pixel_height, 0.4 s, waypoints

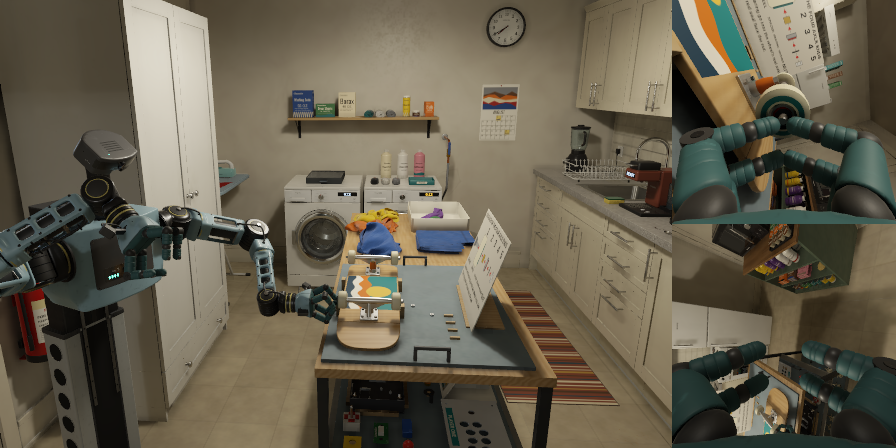R -334 346 928, 70 61 -37, -67 74 -5, 30, tips 19 -23 109, 19 23 109, -19 23 109, -19 -23 109. L 4 637 1399, 100 0 -9, -3 -94 -33, 5, tips 19 10 109, 19 -11 109, -19 -6 108, -19 7 108. Base. Camera 738, 0 26 96, 100 1 0

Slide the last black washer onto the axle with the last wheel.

R169269392500500500501t500500500i500500500m500500501r500500500 L339303101499501499504t500503500i500497500m500497500r500503500 B499500500
